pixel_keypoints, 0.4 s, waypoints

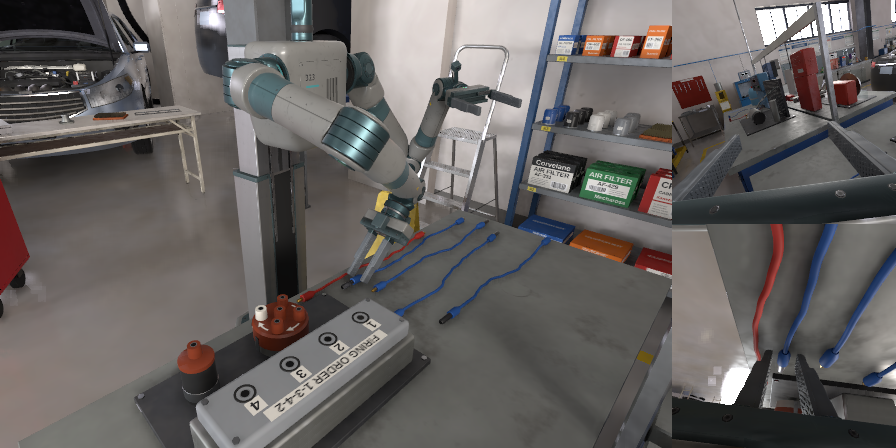R 58 127 1006, -51 85 -12, 69 32 -65, 34. L 460 -335 1141, 35 47 -81, -93 24 -27, 128. Base. Camera 573, 1 -90 -44

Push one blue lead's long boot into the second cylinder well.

R545515501519574490525578512 L633310500638330500680318500 B500500500
